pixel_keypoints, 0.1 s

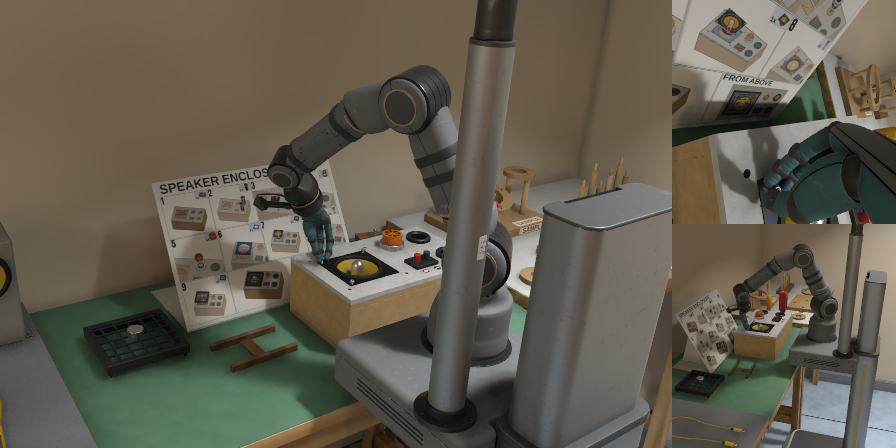R -30 64 1380, 12 98 13, 44 -17 88, 3, tips 12 31 105, 20 46 105, 5 47 105. Base. Camera 729, 5 -92 -38

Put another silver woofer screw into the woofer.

R477461502483551504486548500t501503499i500499500m500499500
